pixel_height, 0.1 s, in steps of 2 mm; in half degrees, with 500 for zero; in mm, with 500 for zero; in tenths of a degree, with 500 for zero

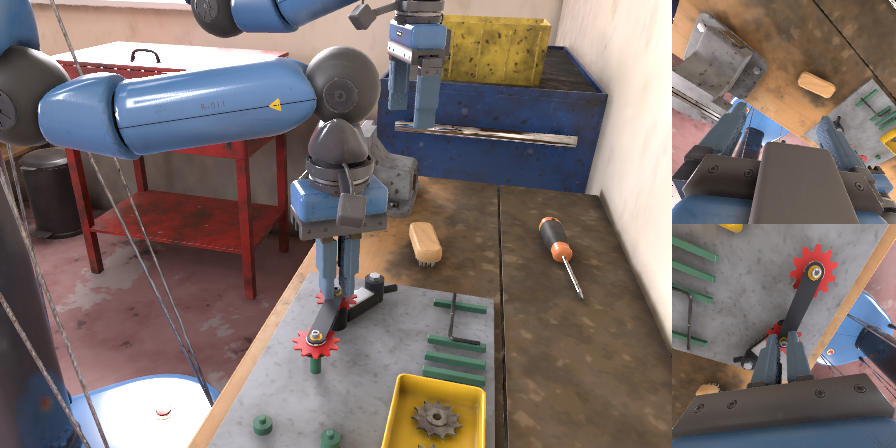R 7 335 522, 0 100 0, -95 0 -30, 13. L 113 200 783, 0 100 0, 25 0 -97, 94. Base. Camera 1202, 1 45 90, 100 -2 0

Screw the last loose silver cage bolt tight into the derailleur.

R336281433500499500487
